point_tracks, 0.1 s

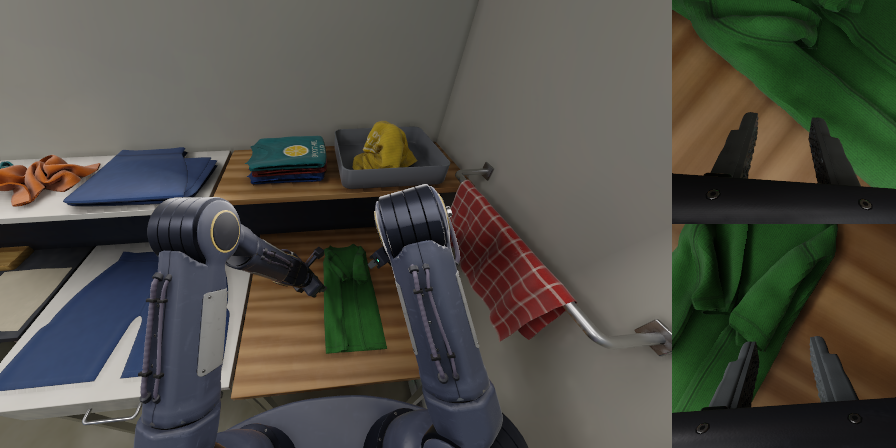R 142 130 846, -26 44 86, 77 -44 46, 40. L -59 202 825, 32 37 87, 63 60 -49, 40. Base. Head -5 43. Camera 1553, 0 -72 -69
0: (391.2, 248.1, 0.743)
1: (369.4, 264.8, 0.832)
2: (381.4, 256.0, 0.859)
10: (302.2, 275.9, 0.720)
11: (323.0, 288.8, 0.810)
12: (312.4, 276.1, 0.839)
base: (0.000, 0.000, 0.000)
head: (-0.082, 0.758)

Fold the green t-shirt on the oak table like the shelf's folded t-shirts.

0: (391.2, 248.2, 0.742)
1: (369.5, 264.7, 0.832)
2: (381.5, 255.9, 0.859)
10: (308.5, 288.9, 0.704)
11: (327.0, 303.8, 0.790)
12: (318.0, 288.8, 0.822)
head: (-0.080, 0.759)
